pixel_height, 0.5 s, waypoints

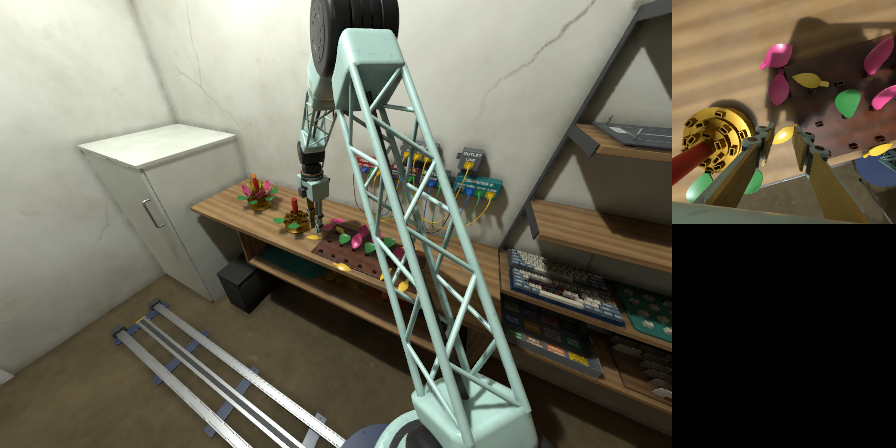R -91 617 816, 1 100 0, 60 -1 -80, 36. Base. Head -20 37. Camera 682, 0 60 80, 100 0 0

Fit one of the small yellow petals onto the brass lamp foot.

R314225069500575500500 B500500500
